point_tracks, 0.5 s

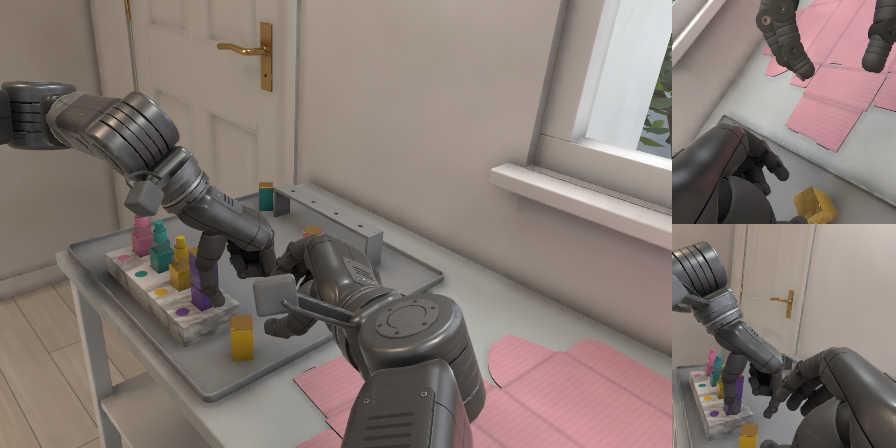R -56 75 551, -58 40 71, 12 -82 56, 36, tips 15 21 124, 21 72 125, 4 72 125, -12 73 122, -28 75 109. L -114 86 668, -5 89 45, -98 4 -19, 22, tips 15 -21 124, 15 -73 126, 7 -43 74, -10 -40 66, -21 -39 60. Base. Camera 472, 5 -90 -44
0: (351.5, 256.3, 0.465)
1: (273.7, 325.3, 0.535)
2: (284.0, 274.1, 0.566)
3: (0.015, 0.021, 0.124)
4: (0.021, 0.072, 0.125)
5: (0.004, 0.072, 0.125)
6: (-0.012, 0.073, 0.122)
7: (-0.028, 0.075, 0.109)
10: (237.4, 204.1, 0.614)
11: (222.0, 295.6, 0.664)
12: (257.6, 293.5, 0.672)
13: (0.015, -0.021, 0.124)
14: (0.015, -0.073, 0.126)
15: (0.007, -0.043, 0.074)
16: (-0.010, -0.040, 0.066)
17: (-0.021, -0.039, 0.060)
base: (0.000, 0.000, 0.000)

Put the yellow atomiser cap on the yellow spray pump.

0: (351.6, 256.4, 0.465)
1: (273.8, 325.5, 0.535)
2: (284.1, 274.1, 0.566)
3: (0.015, 0.021, 0.125)
4: (0.021, 0.072, 0.126)
7: (-0.027, 0.075, 0.109)
10: (238.5, 237.2, 0.634)
11: (223.4, 323.8, 0.683)
12: (258.0, 321.4, 0.692)
